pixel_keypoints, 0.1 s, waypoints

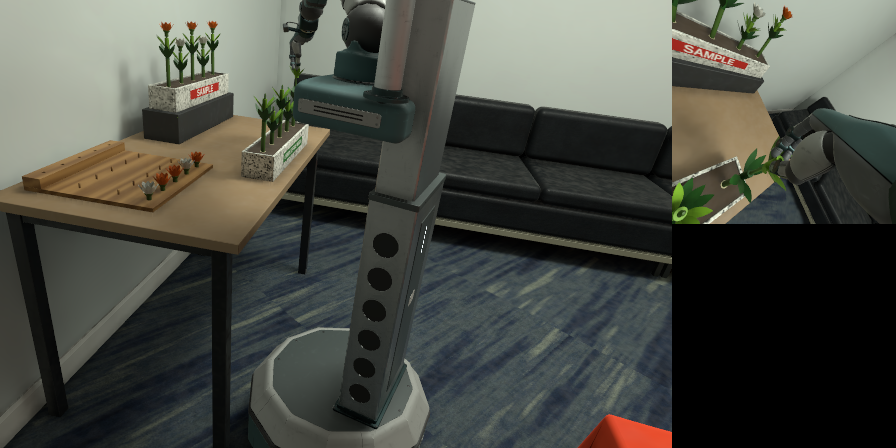R -147 -582 1714, -6 88 47, -34 -47 82, 5, tips 15 36 124, 24 53 125, 6 57 125. Base. Camera 1281, 11 -90 -43

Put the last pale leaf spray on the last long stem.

R460217502459269505459268499t500507498i500499500m500494497 B500500500
